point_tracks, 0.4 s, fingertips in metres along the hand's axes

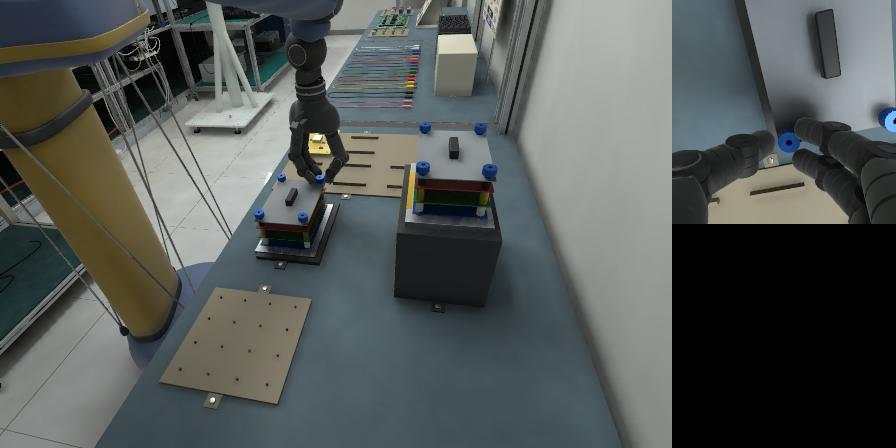R -34 -115 838, 8 78 62, -88 -24 41, 15, tips 0 -19 177, 15 18 178, -15 19 178. Base. Camera 538, -7 -78 -62
0: (314.0, 122.7, 0.763)
1: (326.9, 174.0, 0.831)
2: (313.5, 171.2, 0.845)
3 thumb: (0.000, -0.019, 0.177)
4 index: (0.015, 0.018, 0.178)
5 middle: (-0.015, 0.019, 0.178)
base: (0.000, 0.000, 0.000)

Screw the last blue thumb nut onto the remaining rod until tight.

0: (314.3, 122.2, 0.764)
1: (327.5, 170.3, 0.842)
2: (312.6, 173.5, 0.836)
3 thumb: (0.000, -0.020, 0.177)
4 index: (0.015, 0.018, 0.179)
